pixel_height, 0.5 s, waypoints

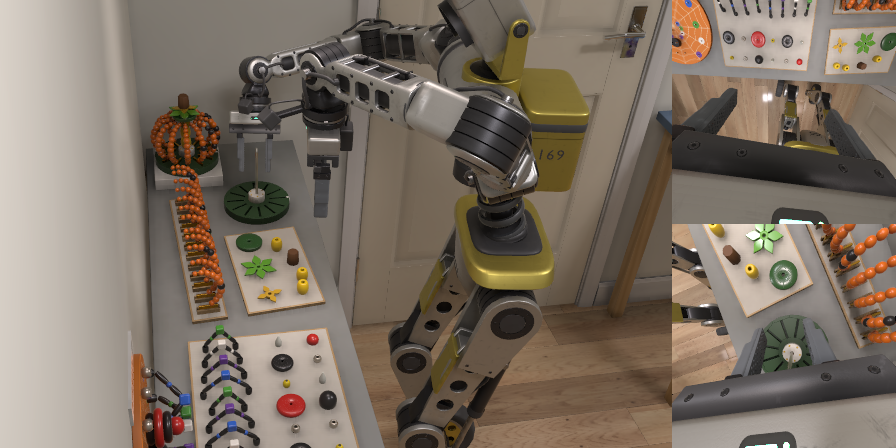R -128 1024 1577, 2 88 -47, -100 -1 -5, 47. L 13 752 1106, 0 100 0, -2 0 100, 110. Base. Camera 1160, 3 60 80, 100 -5 0

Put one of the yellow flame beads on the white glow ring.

R270204106500464499495 L319186408 B500500500
